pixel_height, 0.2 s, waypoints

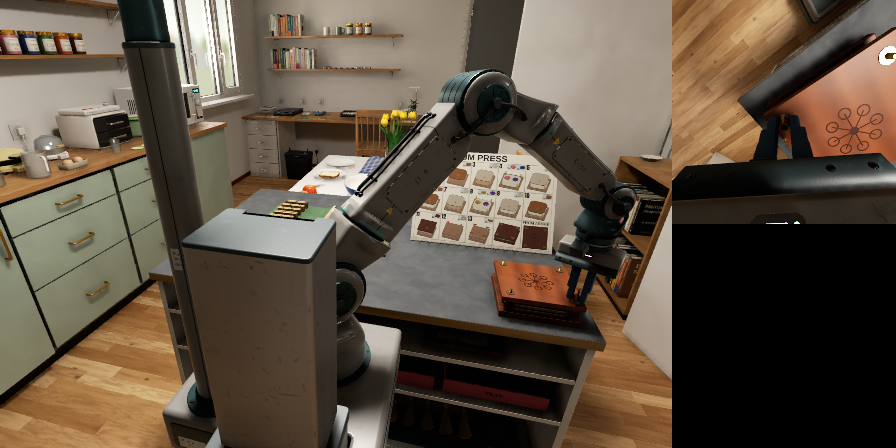R 523 481 678, 0 100 0, -70 0 71, 14. Base. Camera 560, 0 42 91, 100 1 0

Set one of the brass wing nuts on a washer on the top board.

R576294077500500500486
